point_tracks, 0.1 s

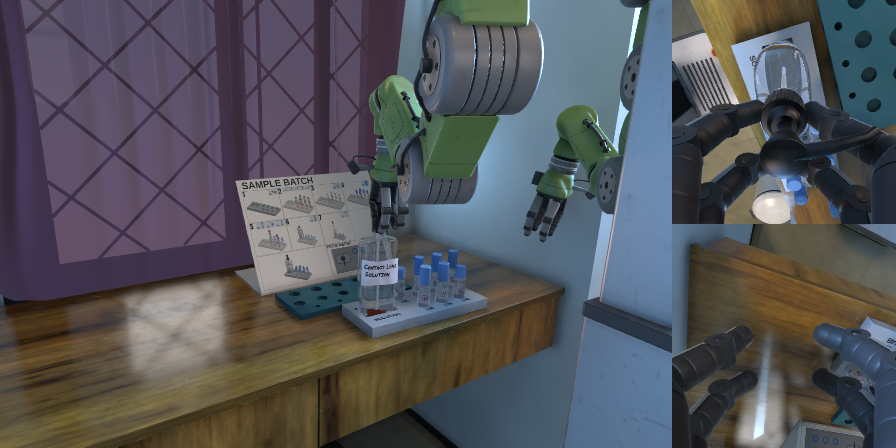R 490 16 1096, -18 92 36, -62 18 -77, 41, tips 19 -29 146, 18 29 147, -18 29 146, -18 -29 146. L 107 2 953, -2 97 25, -20 -25 95, 23, tips 18 19 146, 18 -20 146, -18 -6 141, -18 5 142. Base. Camera 1206, 1 -97 -25
0: (555.9, 182.4, 1.053)
1: (542.0, 227.3, 1.119)
2: (535.0, 232.2, 1.073)
3: (0.019, -0.029, 0.146)
4: (0.018, 0.029, 0.147)
5: (-0.018, 0.029, 0.146)
6: (-0.018, -0.029, 0.146)
10: (389.1, 166.7, 0.923)
11: (383.2, 221.4, 0.974)
12: (389.4, 226.6, 0.933)
13: (0.018, 0.019, 0.146)
14: (0.018, -0.020, 0.146)
15: (-0.018, -0.006, 0.141)
16: (-0.018, 0.005, 0.142)
base: (0.000, 0.000, 0.000)

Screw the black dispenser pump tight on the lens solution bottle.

0: (555.8, 182.3, 1.053)
1: (541.9, 227.2, 1.119)
2: (534.9, 232.1, 1.073)
3: (0.019, -0.028, 0.146)
4: (0.018, 0.028, 0.146)
10: (388.7, 168.1, 0.915)
11: (387.3, 224.2, 0.958)
12: (384.9, 227.5, 0.931)
13: (0.018, 0.003, 0.139)
14: (0.018, 0.004, 0.136)
15: (-0.018, 0.005, 0.136)
16: (-0.018, -0.005, 0.136)
